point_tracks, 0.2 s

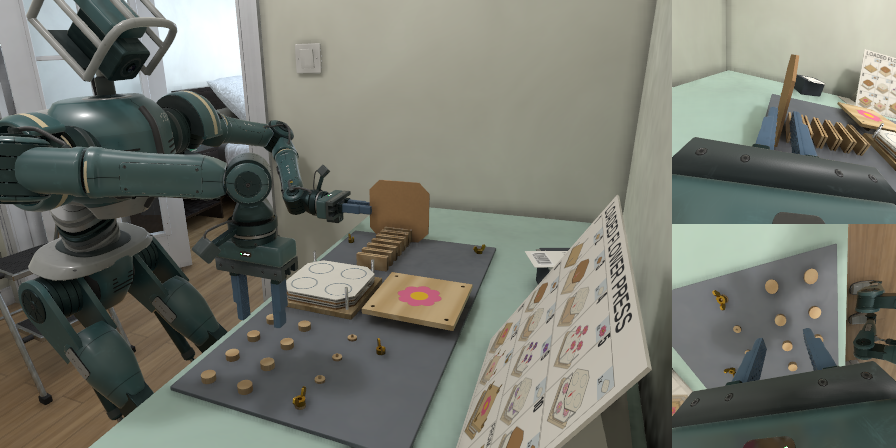R -111 134 761, 3 94 33, -91 -11 41, 53. L 82 -39 1270, 90 11 -41, -43 32 -85, 19. Base. Camera 1232, -4 -94 -33
0: (253.4, 238.1, 0.721)
1: (281.5, 317.6, 0.746)
2: (240.3, 308.7, 0.775)
10: (324.8, 202.5, 1.320)
11: (365.0, 209.5, 1.254)
12: (370.8, 205.0, 1.287)
base: (0.000, 0.000, 0.000)

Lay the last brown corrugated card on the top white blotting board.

10: (325.9, 202.7, 1.319)
11: (366.2, 209.7, 1.253)
12: (372.0, 205.2, 1.286)
